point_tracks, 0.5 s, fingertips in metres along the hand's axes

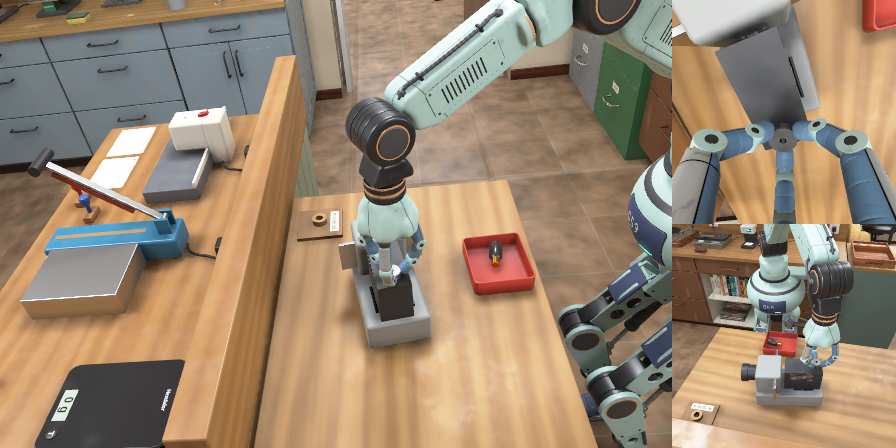R 90 73 931, 12 78 61, 73 35 -59, 20, tips 0 -19 146, 16 9 146, -15 9 146. Base. Camera 1594, -13 -78 -61
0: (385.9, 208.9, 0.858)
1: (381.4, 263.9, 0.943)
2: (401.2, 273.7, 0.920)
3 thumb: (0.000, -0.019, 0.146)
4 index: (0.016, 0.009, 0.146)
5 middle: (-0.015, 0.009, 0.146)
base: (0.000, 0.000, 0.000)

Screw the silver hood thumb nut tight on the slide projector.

0: (385.8, 208.5, 0.857)
1: (393.1, 262.7, 0.941)
2: (389.8, 273.3, 0.923)
3 thumb: (0.000, -0.005, 0.139)
4 index: (-0.002, -0.002, 0.135)
5 middle: (0.001, -0.003, 0.135)
